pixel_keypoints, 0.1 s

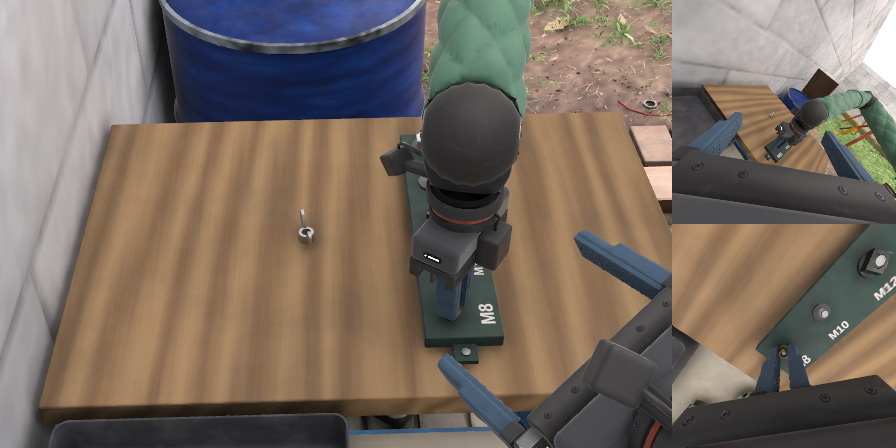R 119 77 930, 2 74 67, 55 -57 61, 12. L 122 56 588, -47 -40 78, 75 -65 11, 110. Camera 1575, -1 -74 -68

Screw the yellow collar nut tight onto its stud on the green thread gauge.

R625480501607617507624606494 L830789500761530500615732500
